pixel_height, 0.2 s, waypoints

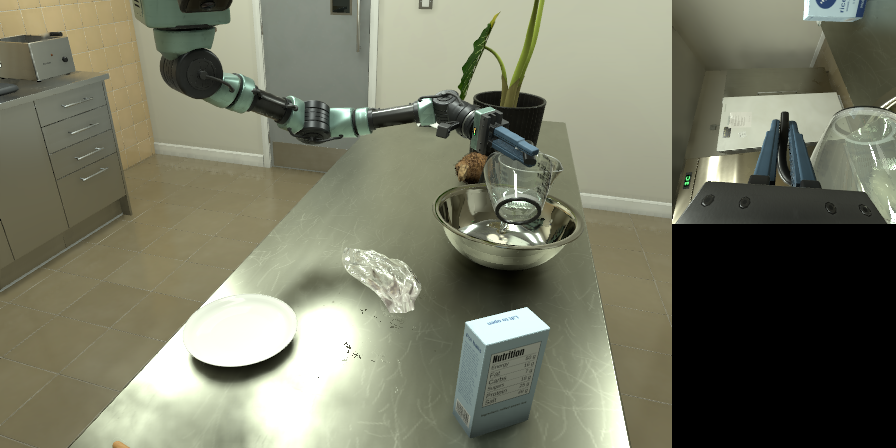R 353 326 883, 46 13 -88, 4 98 17, 12. Camera 600, 0 47 88, 100 0 0

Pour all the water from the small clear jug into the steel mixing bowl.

R530149282491498502488
